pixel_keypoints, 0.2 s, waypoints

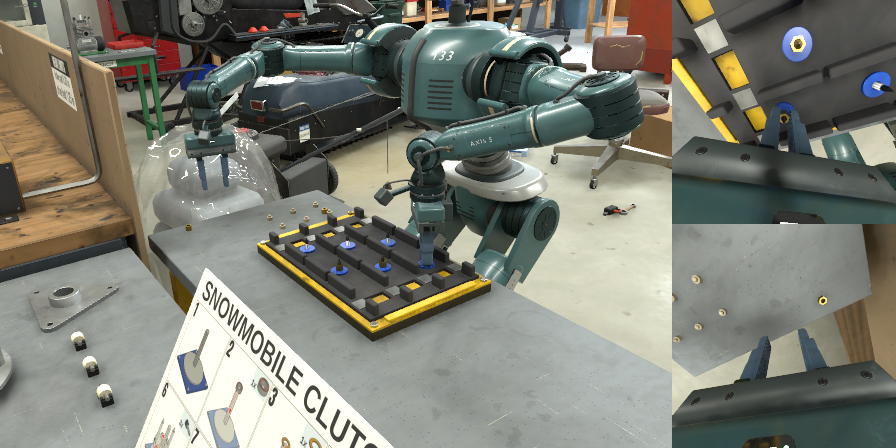R -286 -98 1465, 5 92 40, -95 17 -27, 39. L 172 61 1177, 4 91 40, -1 -40 92, 12. Base. Camera 585, -5 -91 -40

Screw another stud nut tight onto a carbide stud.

R373364500 L589459500590538506588554495 B500500500
